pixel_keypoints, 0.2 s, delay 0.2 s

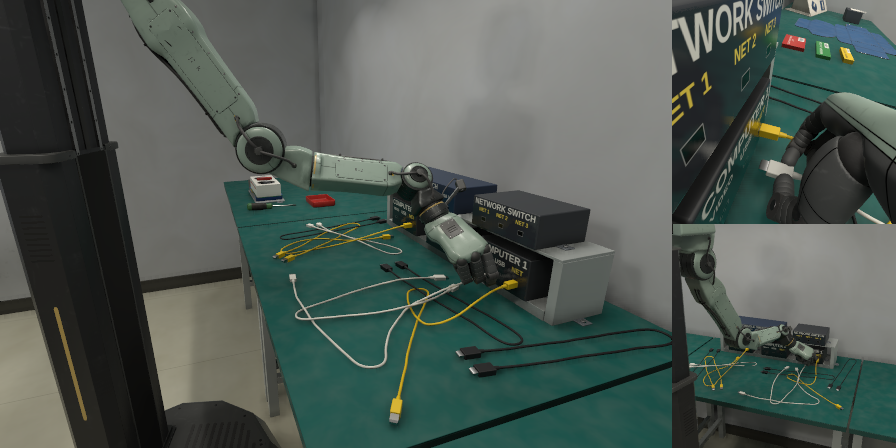R 315 124 824, 41 84 35, 23 28 -93, 1, tips 22 42 128, 24 71 131, 8 55 76, -13 51 68. Base. Camera 1211, -2 -95 -30

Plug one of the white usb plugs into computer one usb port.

R630513506644581498648585506t505525485i505475484m500500500r500500501 B500500500
